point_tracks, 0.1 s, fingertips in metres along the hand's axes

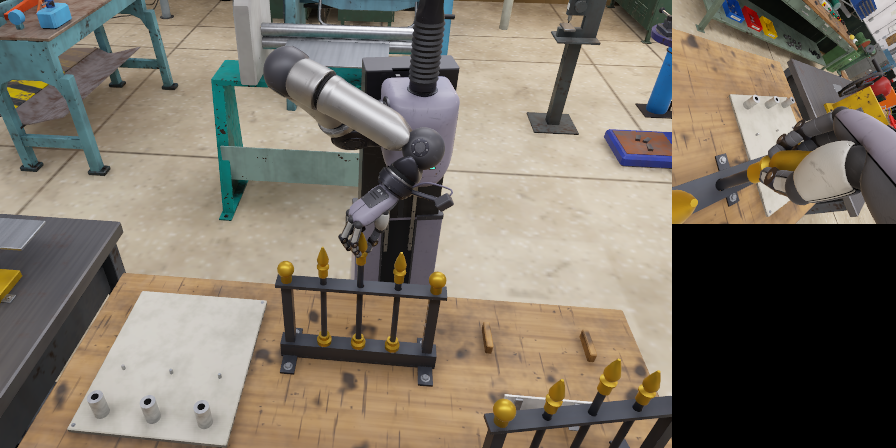R 51 43 951, -7 79 61, -90 21 -38, 9, tips 14 34 104, 18 55 105, 3 55 103, -8 34 56. Base. Camera 906, 0 -79 -61
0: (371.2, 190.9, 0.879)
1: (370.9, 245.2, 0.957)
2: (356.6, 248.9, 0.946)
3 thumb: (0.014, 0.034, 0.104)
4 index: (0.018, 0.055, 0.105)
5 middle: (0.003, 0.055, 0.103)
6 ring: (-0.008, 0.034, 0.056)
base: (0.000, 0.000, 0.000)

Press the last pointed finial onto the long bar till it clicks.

0: (371.0, 192.4, 0.881)
1: (368.6, 247.1, 0.957)
2: (358.6, 249.7, 0.950)
3 thumb: (0.013, 0.044, 0.100)
4 index: (0.018, 0.049, 0.103)
5 middle: (0.003, 0.050, 0.101)
6 ring: (-0.009, 0.034, 0.055)
base: (0.000, 0.000, -0.001)
